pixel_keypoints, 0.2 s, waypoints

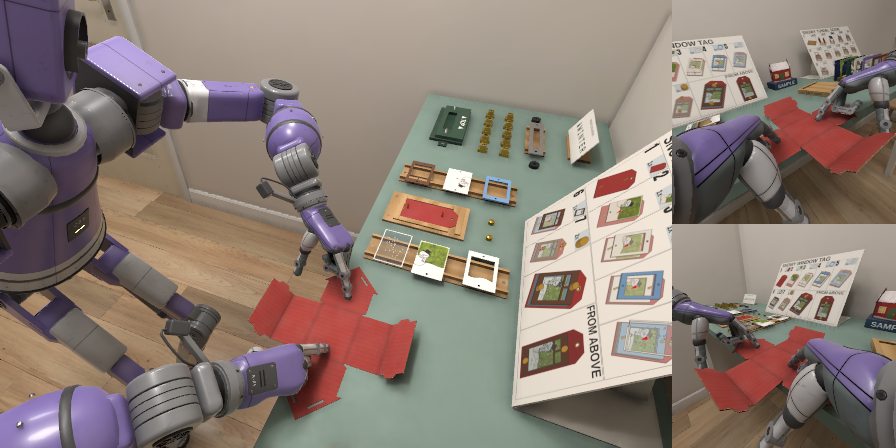R -77 206 625, 5 19 98, 99 -15 -3, 72, tips 15 -12 123, 15 107 123, 6 43 75, -10 40 66. L -26 107 732, -14 94 31, -80 -29 53, 72, tips 15 12 123, 16 -107 122, 6 -44 74, -10 -40 66. Base. Camera 581, 0 -73 -69

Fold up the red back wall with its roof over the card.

R432708505422697504475686504t501500500i499494502m500500500r500500500 L493494503465571502502597506t500500500i499509503m500500500r500500500 B500500500
